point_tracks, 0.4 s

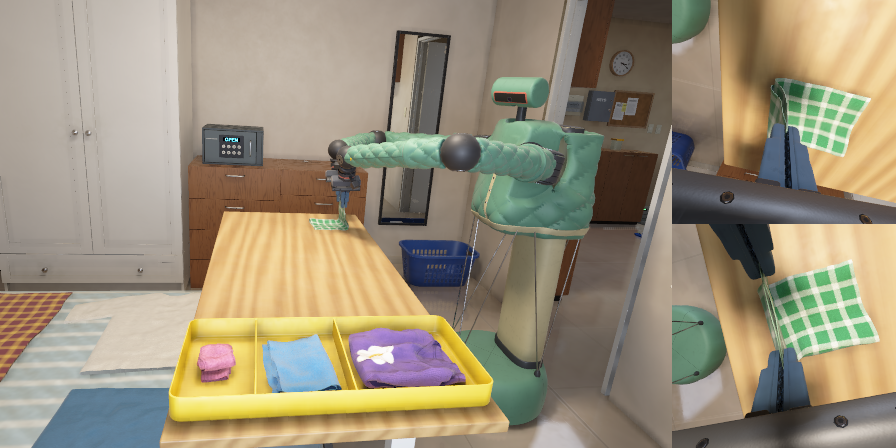R 16 -106 1947, 3 100 0, -99 3 -16, 2. L 32 -80 1858, -6 83 55, -99 2 -15, 2. Base. Camera 546, 7 -96 -28
0: (337.9, 169.7, 1.947)
1: (341.3, 197.9, 1.948)
2: (336.1, 198.0, 1.945)
10: (345.2, 176.8, 1.792)
11: (340.3, 203.2, 1.856)
12: (345.7, 203.1, 1.860)
base: (0.000, 0.000, 0.000)

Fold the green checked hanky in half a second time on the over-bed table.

0: (328.4, 172.9, 1.944)
1: (335.5, 200.5, 1.948)
2: (330.2, 201.3, 1.945)
10: (335.6, 180.4, 1.790)
11: (334.7, 206.7, 1.857)
12: (340.2, 205.8, 1.860)
